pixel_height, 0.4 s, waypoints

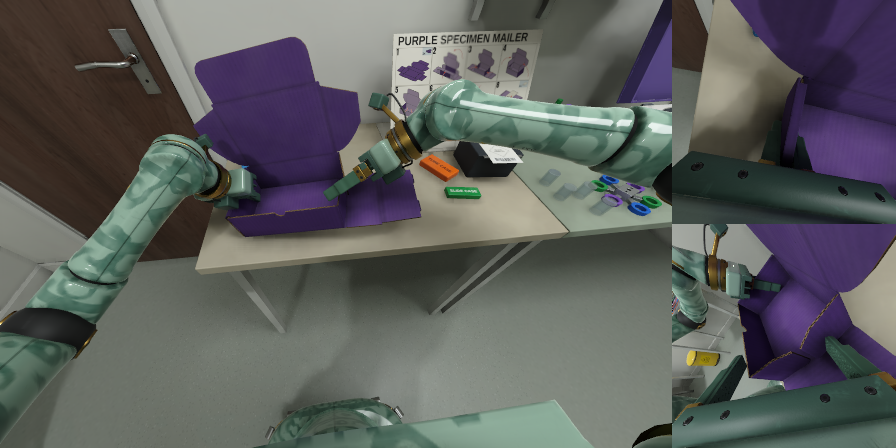R 14 305 338, -74 68 0, 37 41 84, 110. L -205 393 388, 20 84 51, 98 -21 -3, 9. Base. Head -7 52. Camera 421, 0 79 61, 100 0 0

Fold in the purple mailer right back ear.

R314180102503509500500 L252197028500499500498 B501500500
